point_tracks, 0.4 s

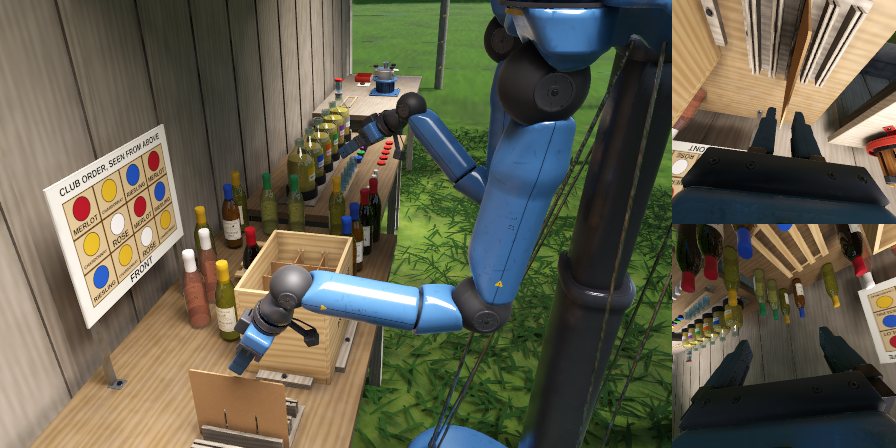R 54 -216 1396, -60 33 73, -62 38 -68, 94. L -184 265 959, -49 71 51, -22 47 -86, 24. Base. Camera 922, -2 -88 -47
0: (382.6, 126.2, 1.309)
1: (365.8, 141.0, 1.435)
2: (341.7, 152.0, 1.357)
10: (265.6, 322.3, 0.897)
11: (235.5, 368.0, 0.940)
12: (244.2, 351.9, 0.978)
base: (0.000, 0.000, 0.000)

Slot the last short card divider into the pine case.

0: (382.6, 126.2, 1.309)
1: (365.9, 141.0, 1.435)
2: (341.8, 152.0, 1.357)
10: (264.6, 324.2, 0.895)
11: (234.5, 370.1, 0.937)
12: (243.2, 353.9, 0.975)
